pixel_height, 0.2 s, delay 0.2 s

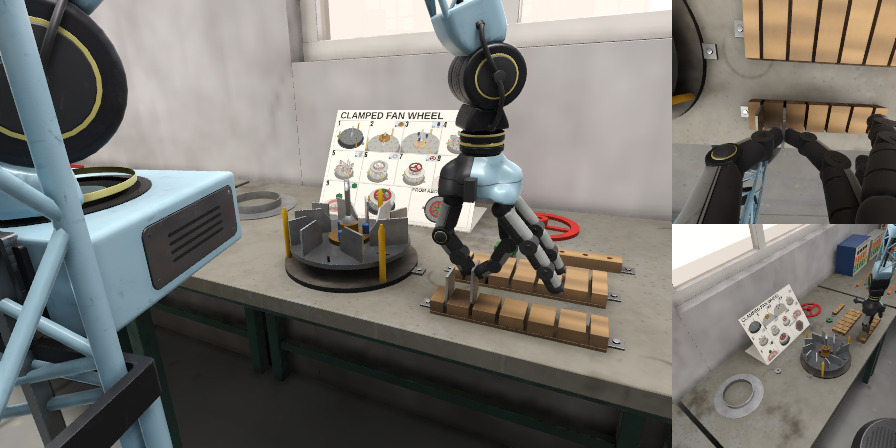R 198 309 612, 1 100 0, 87 -1 -49, 0, tips 0 -12 175, 30 111 167, 0 8 177, -30 113 167. Base. Camera 400, -2 35 94, 100 6 0

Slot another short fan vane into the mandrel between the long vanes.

R458220154500530500500t500518491i500487508m500471483r500487507 B500500500
